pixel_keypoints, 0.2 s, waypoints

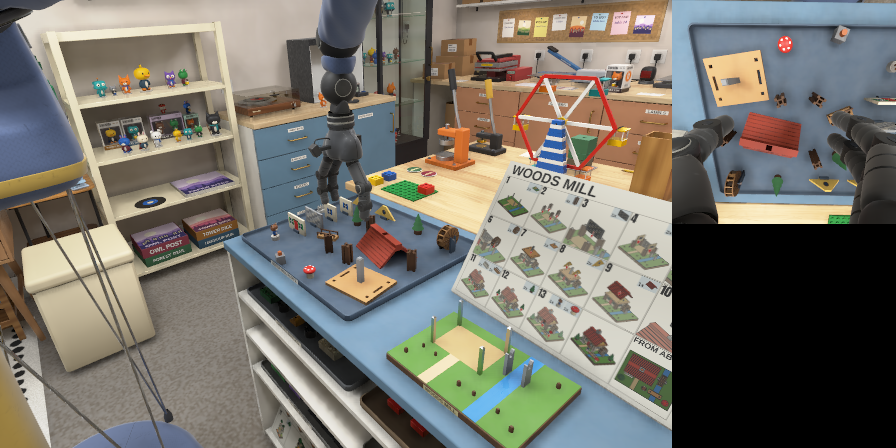R 22 -51 1000, 6 91 41, -55 -31 77, 119, tips 0 -74 177, 15 68 178, -15 68 178. Camera 544, -7 -90 -43

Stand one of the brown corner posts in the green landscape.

R510419512528503520499479506t500507500i500489500m500489500
